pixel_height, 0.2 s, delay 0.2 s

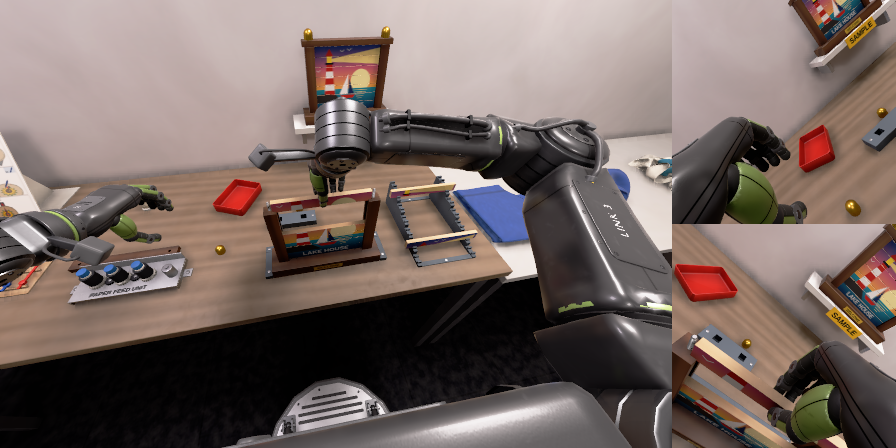R -30 320 367, 1 100 5, -23 -4 97, 7, tips 15 35 125, 21 57 126, 4 57 125, -13 57 121, -28 53 109. L -354 330 307, 4 91 42, -7 42 -90, 49, tips 14 -15 124, 20 -78 126, 4 -79 125, -12 -79 122, -28 -81 109. Base. Camera 553, 0 74 67, 100 0 0

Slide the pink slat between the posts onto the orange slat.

R321198229500500500493t500515495i499491496m500497498r500499499 L159220223500500500501t500500500m500500500r500500500l500500500 B500500500
